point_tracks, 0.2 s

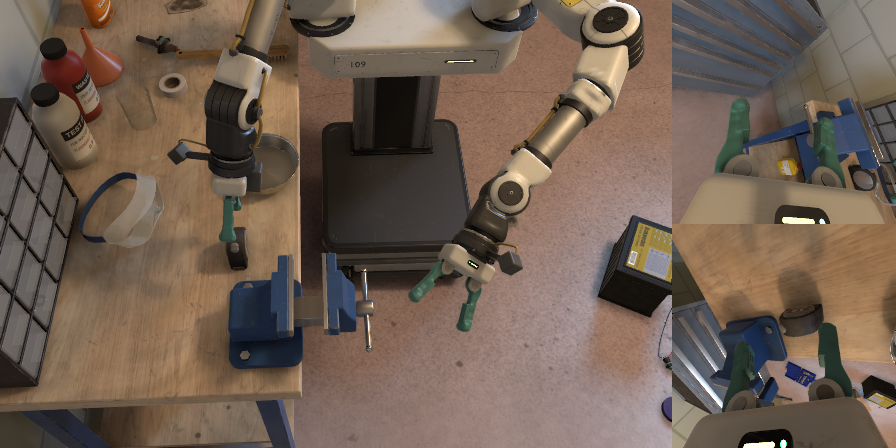R -165 -8 1023, -11 82 56, -2 -57 82, 72. L 153 124 955, -51 85 -11, -83 -52 -19, 72. Camera 1710, -2 -55 -83
0: (231.0, 149.9, 0.956)
1: (226.3, 234.7, 0.985)
2: (232.7, 201.8, 1.061)
10: (479.4, 237.6, 0.968)
11: (414.1, 292.3, 0.946)
12: (464.8, 323.5, 0.963)

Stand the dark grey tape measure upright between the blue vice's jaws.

0: (234.1, 163.3, 0.981)
1: (229.5, 245.7, 1.010)
2: (235.0, 212.7, 1.086)
10: (479.7, 237.9, 0.968)
11: (414.4, 292.5, 0.946)
12: (465.1, 323.7, 0.963)
